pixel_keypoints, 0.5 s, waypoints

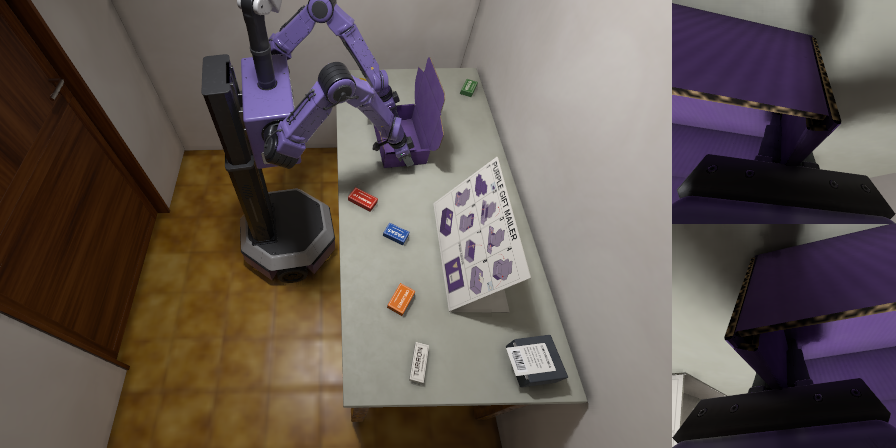R 290 -252 1535, 45 44 78, -11 -84 54, 14. L 258 -469 1675, 45 44 78, -12 -84 53, 13. Base. Camera 1193, -1 -53 -85

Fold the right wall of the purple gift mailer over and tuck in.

R562383510572412512570406507 L548311503558337501559342505 B500500500
